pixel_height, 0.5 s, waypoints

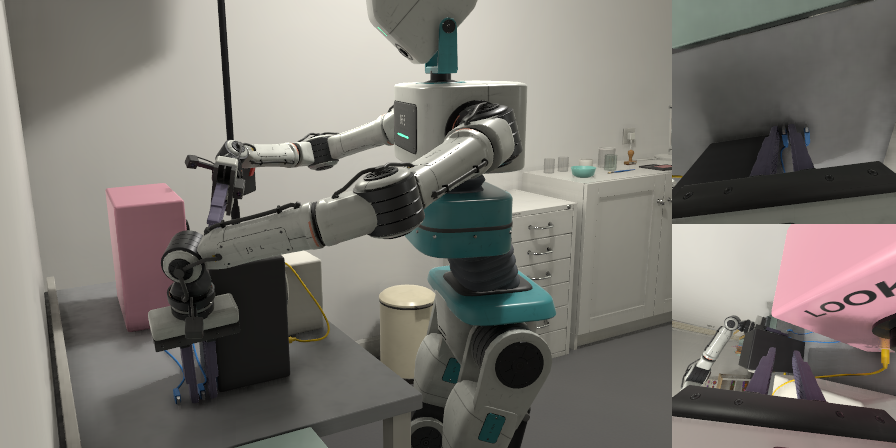R -263 307 1302, -4 45 -89, -22 87 45, 31. L -233 502 971, -4 96 28, -93 7 -37, 19. Base. Camera 520, -1 23 97, 100 3 0

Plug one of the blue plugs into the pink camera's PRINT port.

R212226213 L202390017500500500481 B500500500
